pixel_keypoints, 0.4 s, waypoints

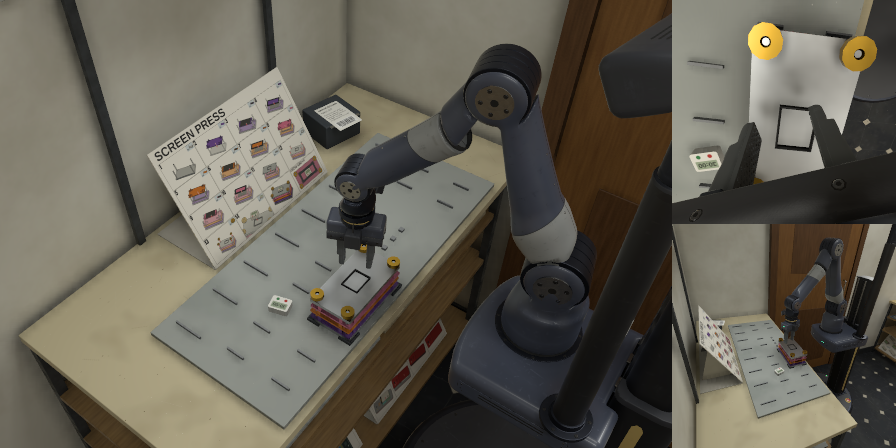R 41 72 1382, 1 70 71, 98 15 -16, 45. Base. Camera 1153, -1 -71 -71

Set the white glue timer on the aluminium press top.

R474509498461581485488561511 B500500500
